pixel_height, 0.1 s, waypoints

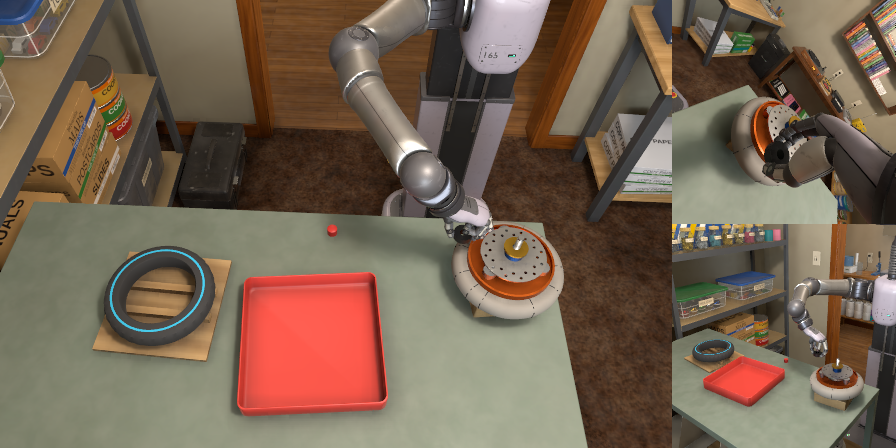R 228 817 564, 0 100 0, 100 0 2, 27, tips 12 19 104, 20 57 105, 5 59 106, -8 36 47. Base. Camera 984, 0 81 58, 100 0 0

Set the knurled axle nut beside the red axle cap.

R405239108500540500486t502520495i499491498m500490497r500499500 B500501500
